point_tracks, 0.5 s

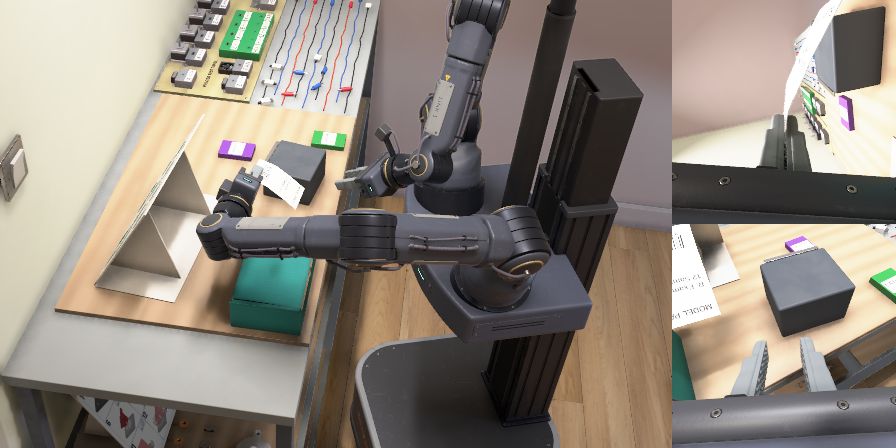R 22 -93 1912, -72 9 68, 54 -54 64, 30. L -161 -104 1837, 24 -57 78, -34 71 62, 0. Base. Camera 1330, 6 -74 -67
0: (389.0, 171.8, 1.830)
1: (339.1, 184.9, 1.896)
2: (351.8, 172.9, 1.928)
10: (236.2, 204.6, 1.743)
11: (254.0, 175.3, 1.843)
12: (256.8, 167.9, 1.831)
base: (0.000, 0.000, 0.000)

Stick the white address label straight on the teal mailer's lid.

0: (389.0, 172.0, 1.830)
1: (339.1, 185.1, 1.896)
2: (351.9, 173.0, 1.928)
10: (236.1, 259.6, 1.638)
11: (250.0, 222.3, 1.737)
12: (253.0, 214.8, 1.724)
